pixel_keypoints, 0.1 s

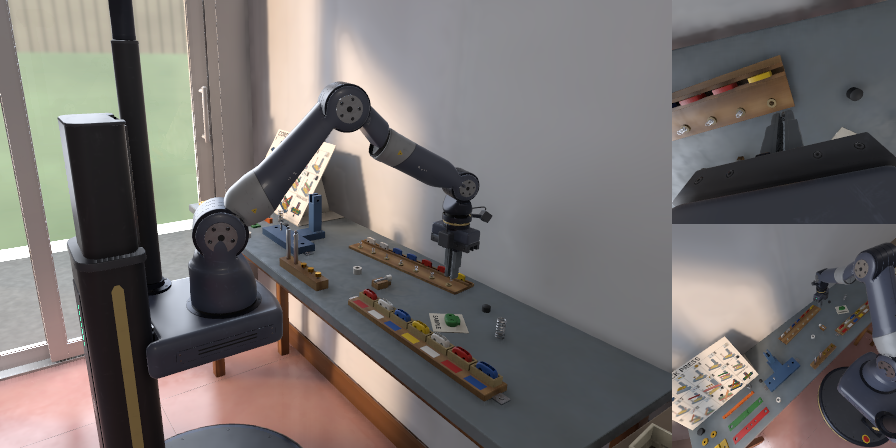R 286 119 1262, -2 95 32, 64 26 -73, 6. Base. Camera 570, 2 -95 -32

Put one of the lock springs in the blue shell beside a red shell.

R624509447614578451625585446 B500500500
